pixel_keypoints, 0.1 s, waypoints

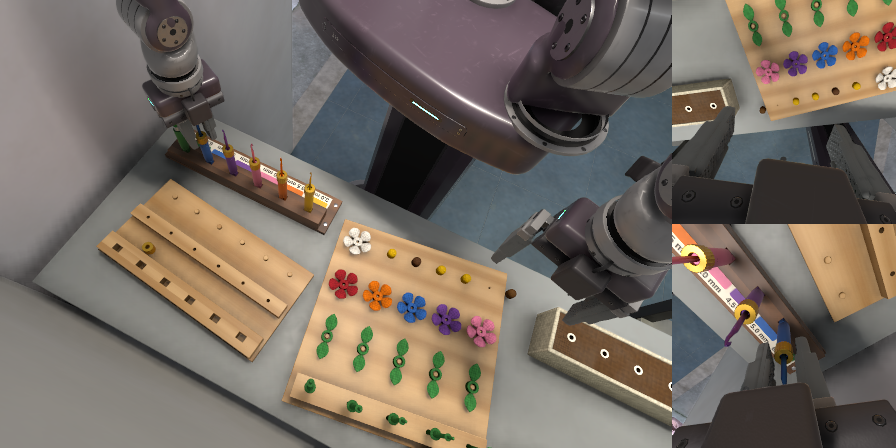R -229 -151 646, -9 41 91, -79 52 -32, 24. L 242 68 456, -9 41 91, -71 -67 23, 94. Base. Camera 663, 10 -41 -91

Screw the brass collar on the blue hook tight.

R345286500369350503360381496 L778529500663535500742636501 B501501500
